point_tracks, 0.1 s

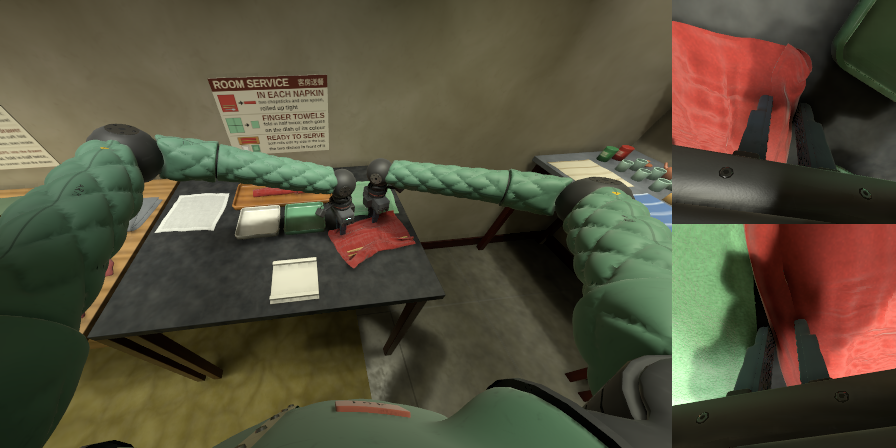R 145 -26 884, 0 69 73, 39 67 -63, 21. L 19 18 842, 0 69 73, -40 -67 63, 22. Base. Head -7 46. Camera 1436, 0 -69 -72
0: (375.6, 192.4, 0.797)
1: (369.1, 213.0, 0.897)
2: (374.3, 219.7, 0.871)
10: (340.4, 204.0, 0.754)
11: (337.7, 224.1, 0.855)
12: (342.3, 231.8, 0.828)
base: (0.000, 0.000, 0.000)
head: (-0.122, 0.800)

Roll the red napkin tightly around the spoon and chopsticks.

0: (375.7, 193.0, 0.798)
1: (369.1, 213.5, 0.898)
2: (374.3, 220.3, 0.872)
10: (340.4, 204.8, 0.756)
11: (337.7, 224.8, 0.857)
12: (342.3, 232.5, 0.830)
head: (-0.123, 0.800)
